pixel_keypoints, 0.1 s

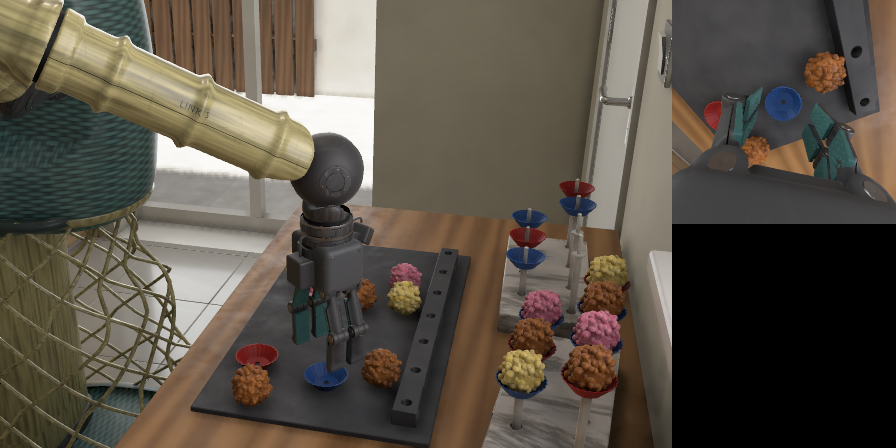R -11 148 1044, 0 91 41, 57 33 -75, 65. Base. Camera 627, 0 -92 -40

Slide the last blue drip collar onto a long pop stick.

R489553502471658502508702502 B500500500
